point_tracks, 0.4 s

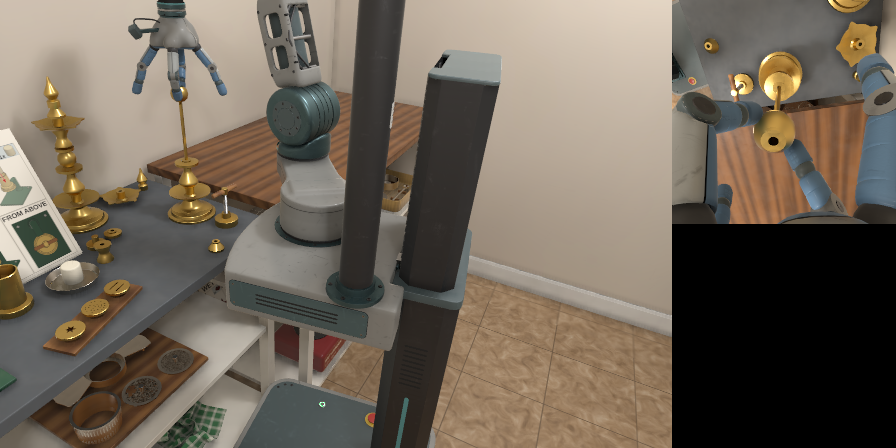R -370 -320 1117, -6 87 49, -15 -50 86, 35, tips 0 -41 157, 97 0 156, 0 13 157, -98 0 155. Base. Camera 579, 6 -87 -49
0: (173.4, 34.1, 1.058)
1: (177.4, 91.0, 1.093)
2: (180.6, 85.2, 1.140)
3: (0.000, -0.041, 0.157)
4: (0.097, 0.000, 0.156)
5: (0.000, 0.013, 0.157)
6: (-0.098, 0.000, 0.155)
base: (0.000, 0.000, 0.000)

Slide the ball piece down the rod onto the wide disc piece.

0: (176.6, 38.8, 1.065)
1: (178.8, 94.3, 1.105)
2: (181.1, 90.0, 1.140)
3: (0.000, -0.027, 0.153)
5: (0.000, -0.006, 0.145)
6: (-0.097, 0.000, 0.156)
